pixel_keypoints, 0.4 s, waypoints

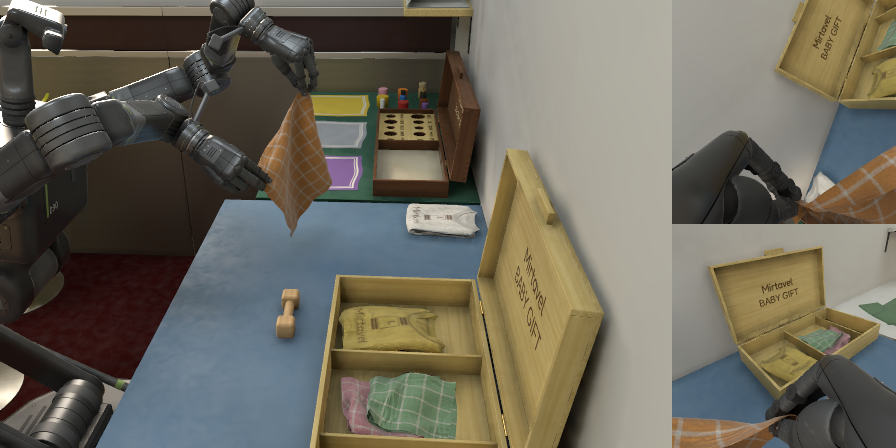R -146 -83 1297, 62 49 61, 51 34 -79, 0, tips 16 43 124, 25 49 125, 6 46 125, -10 43 56, -22 42 51. L -66 -286 1382, 37 73 58, -79 -9 61, 0, tips 13 -38 125, 23 -47 124, 7 -51 125, -10 -43 55, -22 -42 51. Base. Camera 1561, -1 -88 -47

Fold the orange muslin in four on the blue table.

R374363500410422500416428497t503532483i493483492m499487491r500500500l500500500 L450223520464305511470304511t504479493i498505497m498508496r500500501l500500500 B500500500
